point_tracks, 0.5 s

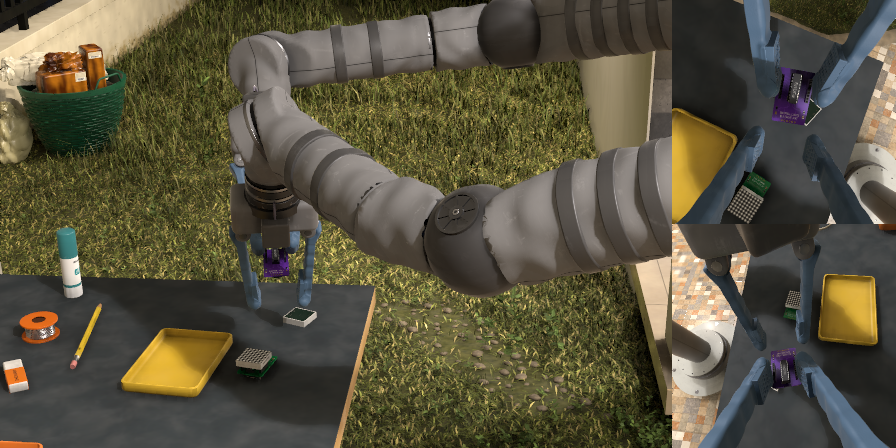R -78 22 1435, 7 95 -30, -100 6 -5, 26. L -72 84 1391, 0 75 67, 100 -5 6, 44. Camera 1461, -3 -93 -37
0: (269.0, 153.1, 1.471)
1: (291.6, 239.5, 1.436)
2: (256.0, 241.5, 1.434)
10: (273.9, 218.7, 1.311)
11: (303.1, 289.5, 1.393)
12: (251.7, 292.4, 1.390)

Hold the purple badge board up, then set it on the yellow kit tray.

0: (268.3, 152.8, 1.470)
1: (281.7, 239.7, 1.435)
2: (266.1, 240.8, 1.434)
10: (272.7, 210.5, 1.321)
11: (300.2, 281.7, 1.403)
12: (253.2, 284.5, 1.399)
